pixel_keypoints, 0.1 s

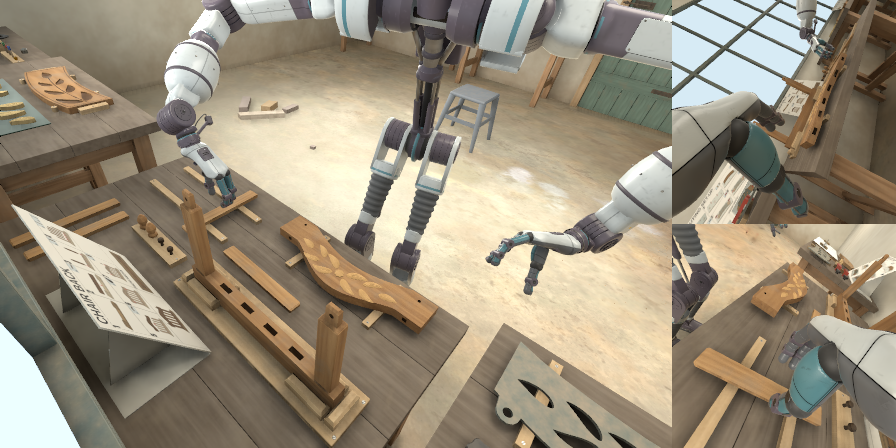R -363 -89 1115, -7 76 65, 76 46 -46, 54, tips 21 20 153, 33 95 155, 9 95 155. L 452 128 920, -61 79 -1, 76 58 29, 119, tips 21 14 152, 33 -129 154, 9 -130 154. Base. Camera 1465, 7 -76 -65

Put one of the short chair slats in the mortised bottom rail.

R378410508376452510392469506t500500500i500501500m500500500 Lt500500500i499500500m499500500
